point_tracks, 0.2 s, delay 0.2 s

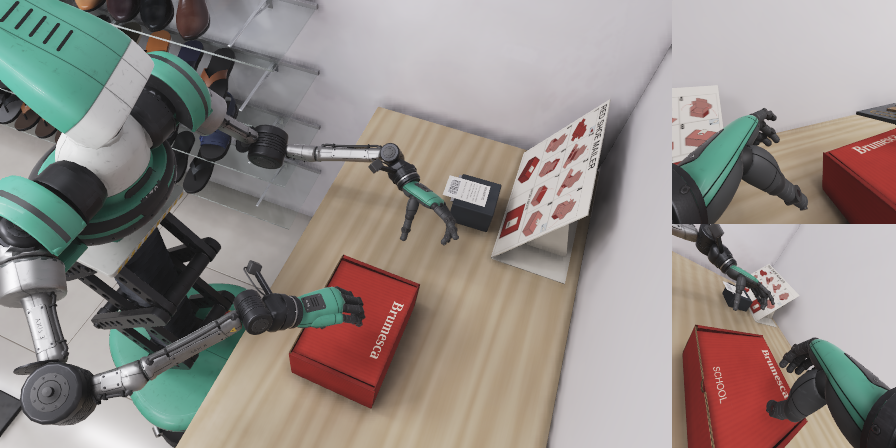R 4 187 1092, 32 48 81, 88 -47 -7, 52, tips 15 10 125, 21 78 125, 4 77 125, -12 82 122, -27 81 110. L 211 33 1265, -1 100 9, -78 -6 62, 96, tips 15 12 123, 21 -127 110, 4 -90 126, -12 -91 121, -28 -97 106. Base. Camera 1952, 1 -60 -80
0: (316.6, 292.4, 0.994)
1: (321.5, 322.8, 1.094)
2: (352.7, 306.5, 1.089)
3: (0.015, 0.010, 0.125)
4: (0.021, 0.078, 0.125)
5: (0.004, 0.077, 0.125)
6: (-0.012, 0.082, 0.122)
7: (-0.027, 0.081, 0.110)
10: (425.3, 186.2, 1.254)
11: (403.1, 235.2, 1.301)
12: (446.6, 239.0, 1.229)
13: (0.015, 0.012, 0.123)
14: (0.021, -0.127, 0.110)
15: (0.004, -0.090, 0.126)
16: (-0.012, -0.091, 0.121)
17: (-0.028, -0.097, 0.106)
base: (0.000, 0.000, 0.000)

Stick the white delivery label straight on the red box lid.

0: (327.9, 328.5, 0.958)
1: (335.5, 355.8, 1.056)
2: (355.5, 334.0, 1.064)
3: (0.015, 0.017, 0.125)
4: (0.021, 0.069, 0.125)
5: (0.004, 0.069, 0.125)
6: (-0.012, 0.074, 0.122)
7: (-0.027, 0.077, 0.110)
10: (408.2, 170.7, 1.293)
11: (409.5, 221.0, 1.340)
12: (441.7, 212.8, 1.265)
13: (0.015, -0.004, 0.124)
15: (0.004, -0.071, 0.126)
16: (-0.012, -0.072, 0.121)
17: (-0.028, -0.081, 0.110)
